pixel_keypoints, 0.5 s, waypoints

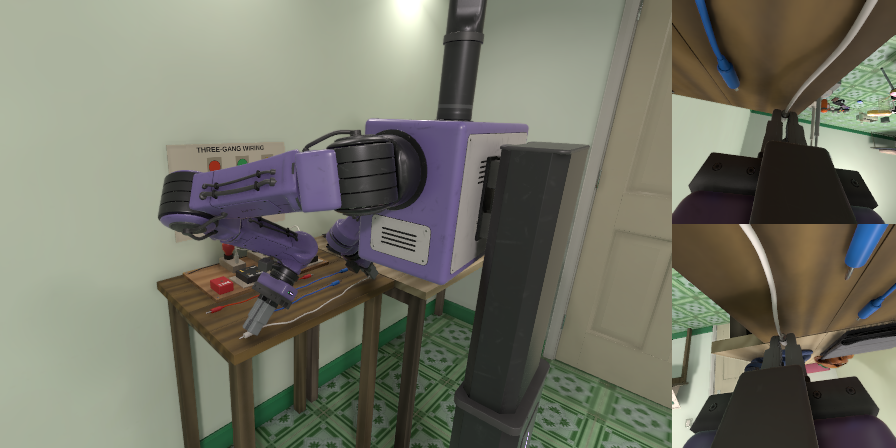R 112 155 1129, 45 59 68, -70 -24 67, 10. L -193 238 823, -49 83 -27, 74 23 -63, 10. Base. Camera 498, 3 -96 -29

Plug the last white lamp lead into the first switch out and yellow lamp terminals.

R507477534516526516513523512 L429512501418585550410581535 B500500500
